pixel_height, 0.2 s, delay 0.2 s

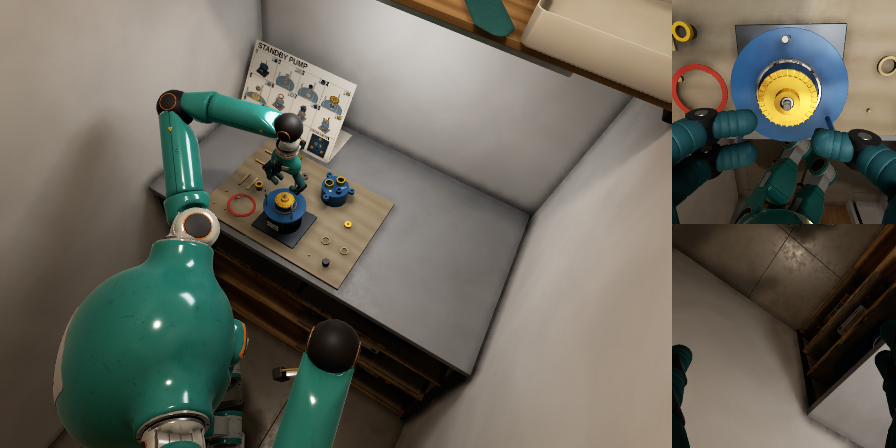R 55 786 184, 0 100 0, -16 0 99, 126, tips 0 -75 146, 12 74 147, -12 74 147. L -50 945 784, -4 100 4, 82 5 -56, 33, tips 0 26 130, 12 -24 131, -12 -25 130. Base. Camera 1145, 9 82 57, 99 -11 0

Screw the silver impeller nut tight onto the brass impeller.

L284185200500500500586t500544516i500451516m500452516 B500500500
